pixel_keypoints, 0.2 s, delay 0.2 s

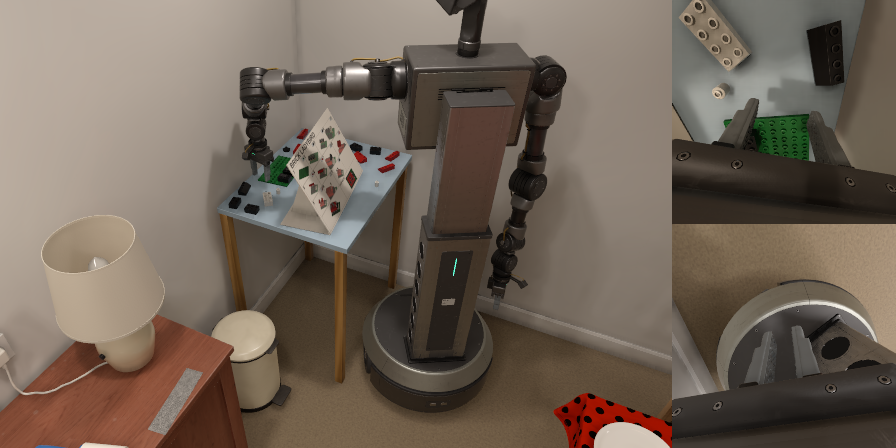R 630 315 2124, 1 87 50, -38 47 -80, 20. L -291 -191 2104, 0 77 63, -79 -39 48, 56. Base. Camera 2042, 0 -77 -63

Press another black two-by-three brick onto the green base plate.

R663581500 L401405463398443459413448469 B500500500
